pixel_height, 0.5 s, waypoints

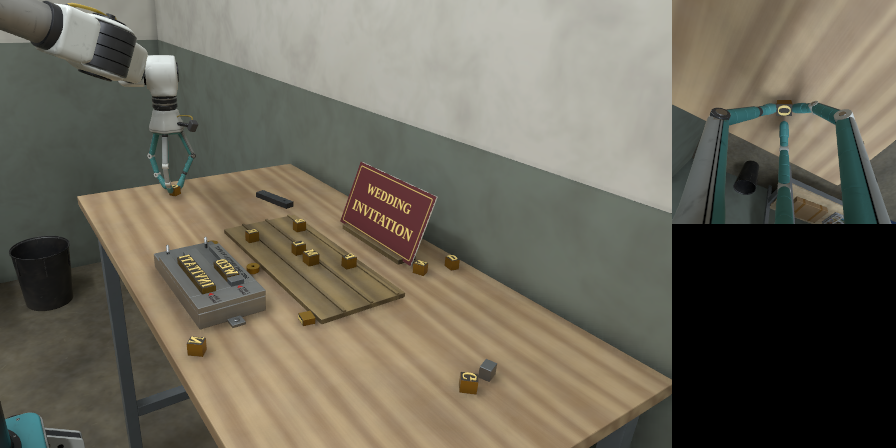R -412 506 1379, 0 100 0, -81 0 -59, 25, tips 0 -19 200, 16 10 200, -16 9 199. Base. Camera 529, 1 40 92, 100 -3 0

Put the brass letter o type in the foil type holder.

R171183029500499500477t500508498i489492496m508495497 B500500500
